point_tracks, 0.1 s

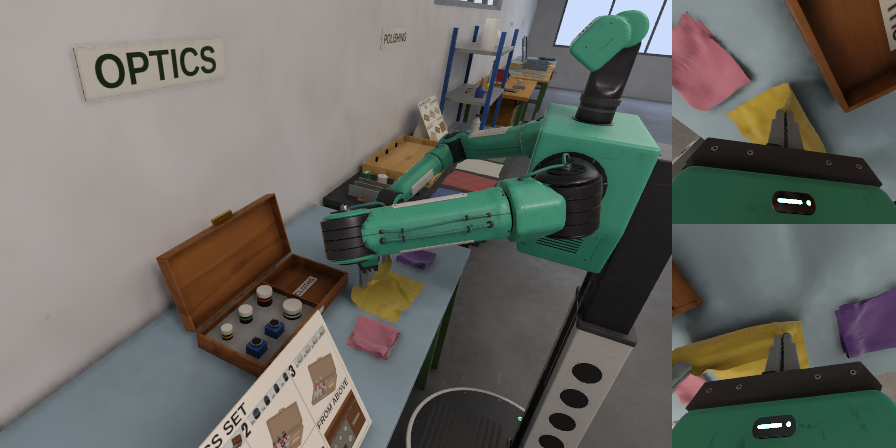R 171 112 1384, -1 89 45, 60 -36 71, 2. L 84 181 1248, 1 89 46, -29 -43 85, 2. Base. Camera 829, 6 -87 -48
0: (387.4, 224.5, 1.329)
1: (383.4, 257.0, 1.376)
2: (386.7, 254.4, 1.391)
10: (363.3, 248.1, 1.193)
11: (361.1, 279.7, 1.257)
12: (363.6, 283.6, 1.238)
base: (0.000, 0.000, 0.000)

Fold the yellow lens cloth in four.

0: (393.0, 226.4, 1.318)
1: (391.6, 259.6, 1.362)
2: (394.7, 257.0, 1.376)
10: (367.8, 249.5, 1.185)
11: (368.3, 282.1, 1.245)
12: (370.9, 285.8, 1.226)
